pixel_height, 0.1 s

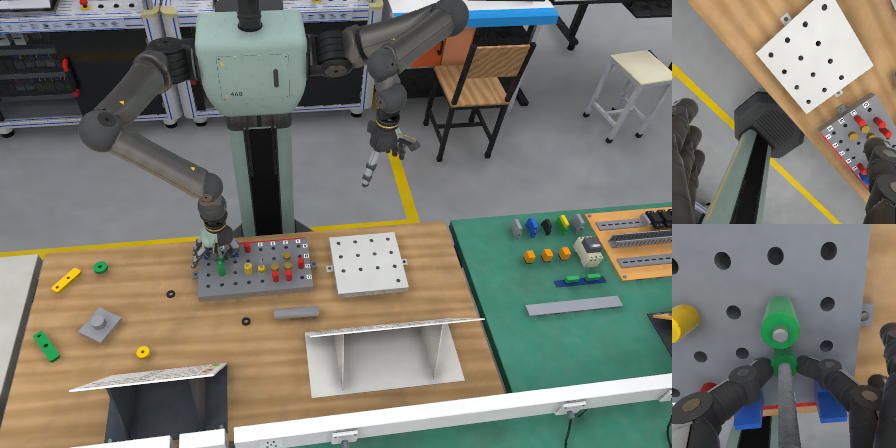R -297 1318 960, -3 100 1, -99 -2 -13, 15, tips 0 -17 144, 23 81 144, 0 16 146, -23 78 145. L 166 1025 1068, 0 100 0, -59 0 -81, 126, tips 0 76 145, 23 -74 147, 0 -74 147, -23 -74 147. Base. Camera 1379, 3 77 64, 100 -4 0

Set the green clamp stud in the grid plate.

R220257056500500500485t500519491i500501499m500468483r500500500 L380165354 B500500500
